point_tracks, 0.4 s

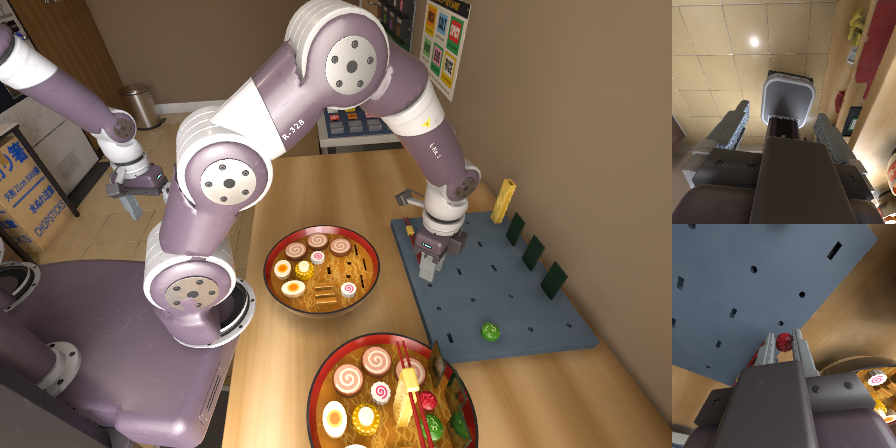R 192 90 663, 5 74 67, -63 54 -55, 24. L -425 -24 781, 3 75 67, 99 5 -10, 94. Base. Camera 594, -3 -74 -67
0: (440.0, 224.0, 0.583)
1: (435.1, 261.1, 0.675)
2: (424.6, 274.7, 0.651)
10: (134.1, 170.0, 0.701)
11: (178.9, 214.1, 0.776)
12: (133.8, 212.0, 0.787)
base: (0.000, 0.000, 0.000)

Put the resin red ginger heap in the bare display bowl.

0: (397.0, 201.4, 0.565)
1: (394.1, 246.5, 0.651)
2: (388.7, 252.4, 0.640)
10: (133.8, 170.0, 0.701)
11: (178.7, 214.1, 0.776)
12: (133.6, 212.0, 0.787)
